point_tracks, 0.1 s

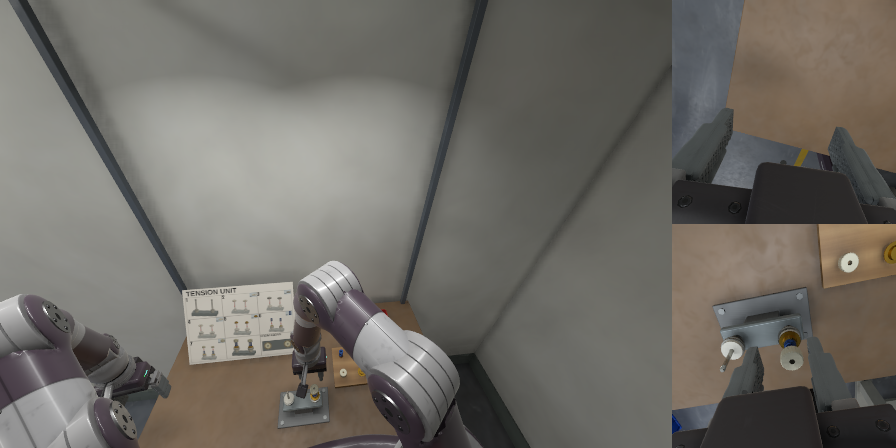R -75 475 702, 1 83 56, 100 -6 8, 44. L -516 463 603, 0 83 56, 97 -13 19, 94. Base. Camera 959, 0 -83 -56
0: (308.0, 355.5, 0.635)
1: (300.7, 375.8, 0.699)
2: (321.3, 373.4, 0.704)
10: (119.5, 374.7, 0.536)
11: (167.0, 389.3, 0.614)
12: (119.0, 400.7, 0.592)
base: (0.000, 0.000, 0.000)

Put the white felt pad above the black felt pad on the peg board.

0: (290.6, 363.5, 0.621)
1: (284.4, 383.6, 0.685)
2: (305.6, 381.2, 0.690)
10: (119.6, 374.7, 0.536)
11: (167.1, 389.2, 0.614)
12: (119.1, 400.7, 0.593)
